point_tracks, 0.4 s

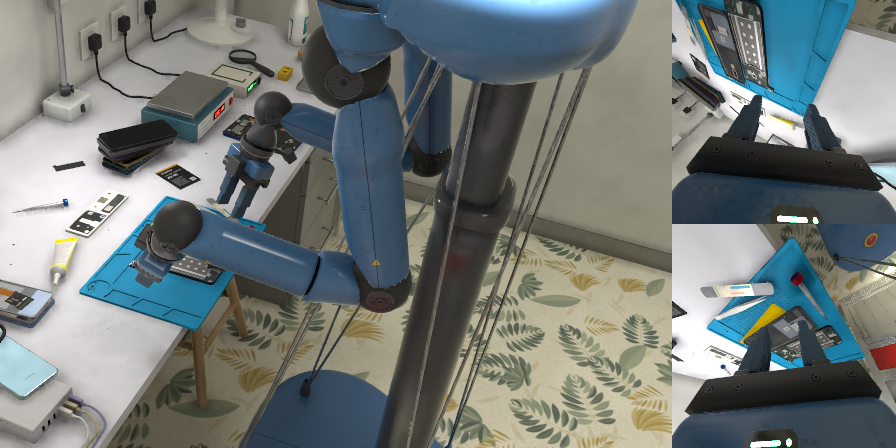R -216 -39 1558, -42 81 40, 66 58 -48, 40. L -319 71 1331, -37 30 88, -42 79 -45, 60. Base. Camera 989, 13 -80 -59
0: (252.1, 154.9, 1.509)
1: (221.6, 196.0, 1.572)
2: (238.7, 212.6, 1.543)
10: (165.5, 244.4, 1.225)
11: (141.6, 281.8, 1.313)
12: (165.4, 244.9, 1.349)
base: (0.000, 0.000, 0.000)

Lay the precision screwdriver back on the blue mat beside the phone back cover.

done
